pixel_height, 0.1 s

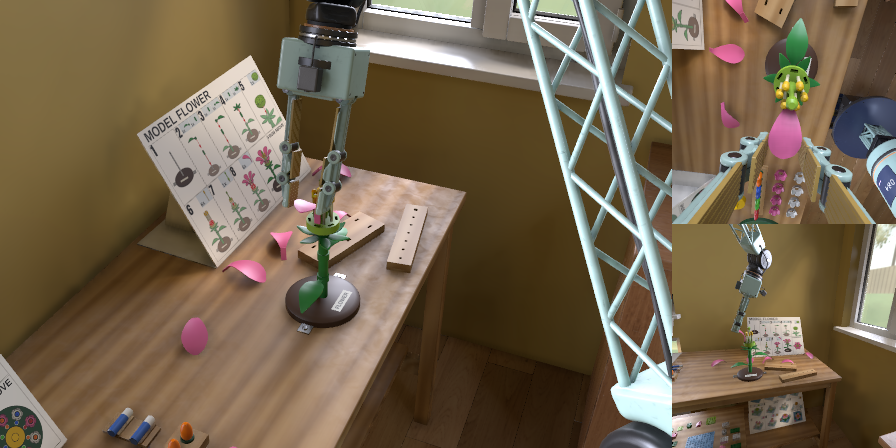R -38 668 1053, -12 94 -33, 93 -1 -38, 44. Base. Camera 943, 1 57 82, 100 -1 0

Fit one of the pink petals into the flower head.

R306194274501500500490 B500500500
